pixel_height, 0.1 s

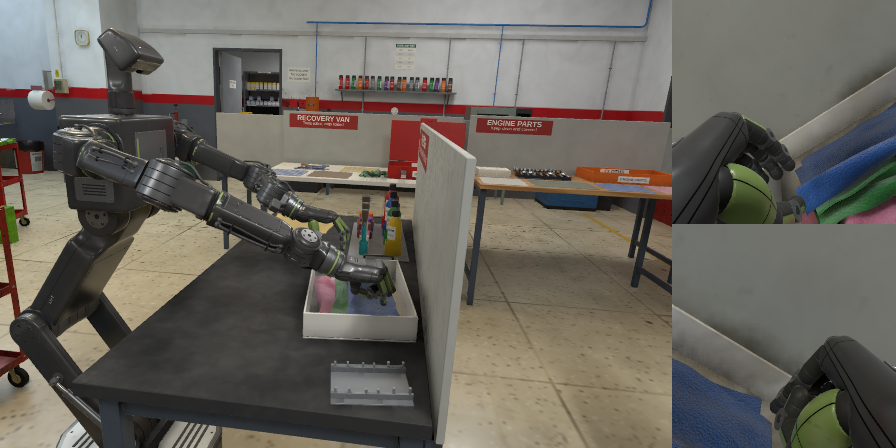R 117 417 925, 43 90 9, 90 -43 -3, 0, tips 21 45 80, 17 48 125, 6 44 74, -10 40 66, -22 39 60. L 10 369 1148, 41 91 -10, -91 41 2, 24, tips 15 -27 124, 21 -67 125, 4 -66 125, -13 -67 122, -28 -69 109. Base. Camera 481, 1 25 97, 100 -4 0

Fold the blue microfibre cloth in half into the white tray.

R386308047500501499500t499500501i500500500m500500500r500500500l500500500 L334247112500500500501t500500500i500500500m500500500r500500500l499500500 B500500500
